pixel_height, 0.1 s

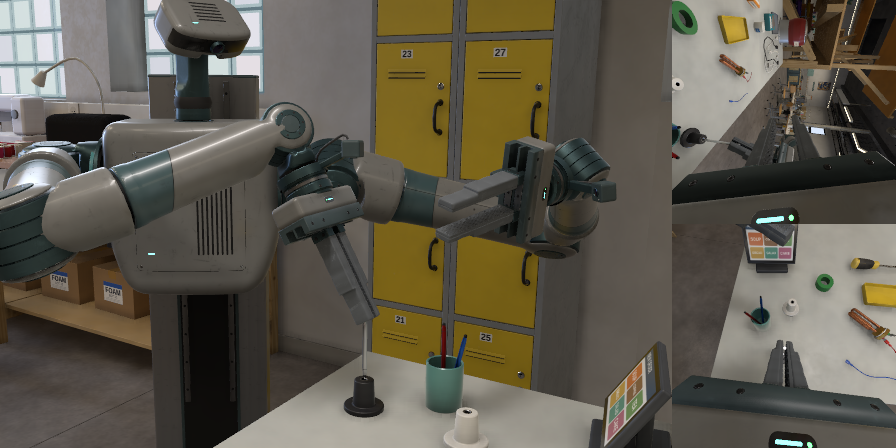R 39 293 874, 43 86 -27, -55 1 -83, 4. L 139 161 833, -78 16 -61, 0 -97 -26, 30. Camera 427, 0 20 98, 100 -1 0

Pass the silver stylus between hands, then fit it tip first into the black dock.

R363319124500500500496 L450218266500500500500
